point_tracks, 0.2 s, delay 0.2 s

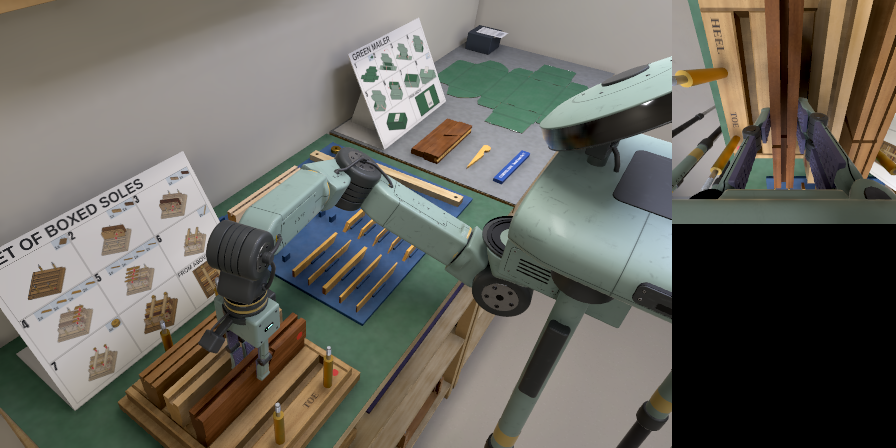R -135 225 836, -4 78 63, -81 -39 44, 30. Base. Camera 831, 3 -77 -64
0: (246.5, 312.2, 0.760)
1: (263.2, 369.4, 0.825)
2: (240.6, 353.8, 0.846)
base: (0.000, 0.000, 0.000)

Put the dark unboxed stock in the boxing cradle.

0: (245.9, 317.3, 0.763)
1: (260.5, 371.7, 0.831)
2: (242.9, 359.5, 0.848)
